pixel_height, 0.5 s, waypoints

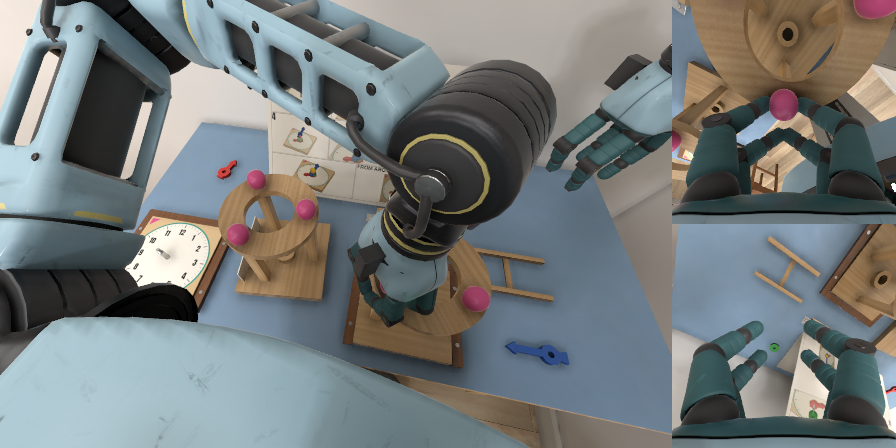R 343 268 258, 0 100 0, -94 0 -34, 40, tips 18 -29 131, 19 28 131, -19 27 130, -19 -28 131. L 56 317 103, -7 100 -4, 42 0 -91, 21, tips 18 18 130, 19 -19 131, -19 -5 126, -19 5 126. Head 21 58. Camera 518, 0 85 53, 100 0 0

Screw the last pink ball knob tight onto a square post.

R581166250500500500500t500500500i500500500m500500500r500500500 L382271200501657499485t500474488i500539477m500521487r500480487
